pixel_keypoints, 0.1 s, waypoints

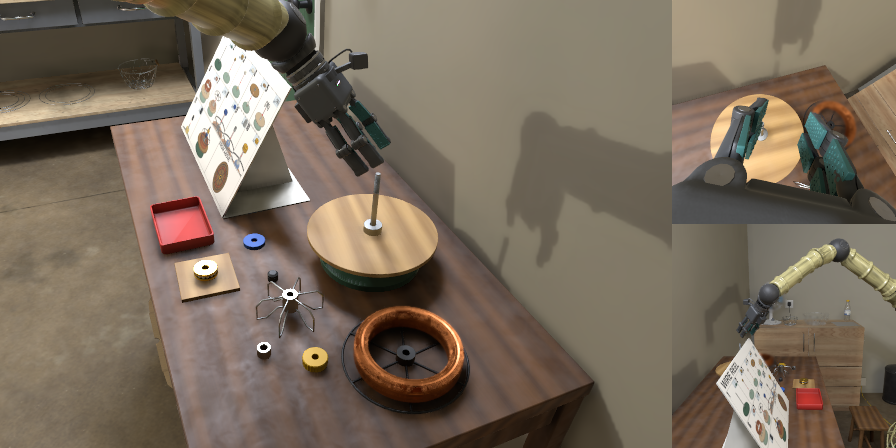R 53 -117 912, 60 72 34, -24 57 -78, 52. Camera 697, 4 -80 -60

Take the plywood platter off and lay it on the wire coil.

R491305532547369521538399523
